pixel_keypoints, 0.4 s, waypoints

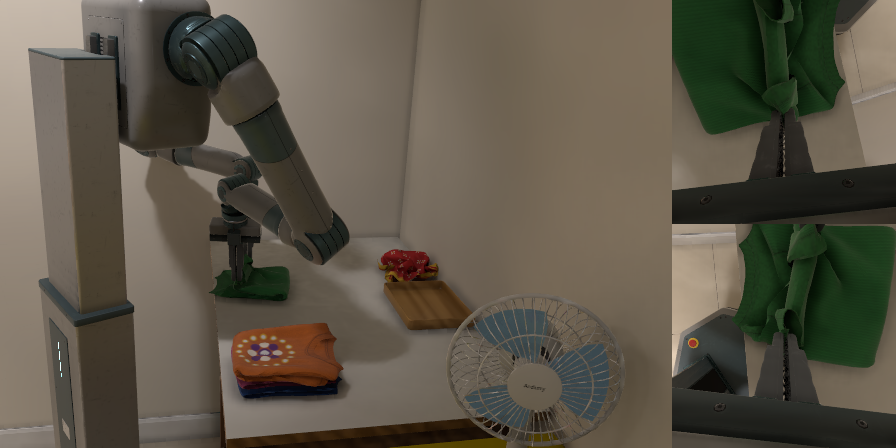R -266 137 1738, -6 86 51, 100 5 3, 3. L -258 93 1877, -5 95 31, -100 -4 -3, 3. Base. Camera 1539, 5 -95 -32

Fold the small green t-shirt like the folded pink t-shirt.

R399529503394584503405586503 L410497504407556504412556504 B500500500
